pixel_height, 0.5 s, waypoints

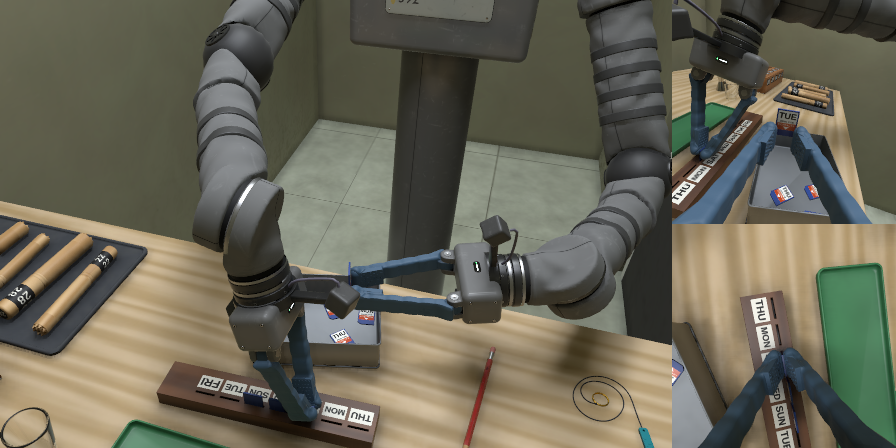R -38 572 396, 23 95 -21, -27 -14 -95, 1. L 31 493 509, -99 12 5, 5 0 100, 18. Camera 613, 0 61 79, 100 0 0

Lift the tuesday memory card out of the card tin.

R303382075502511498511 L360287120500500500497
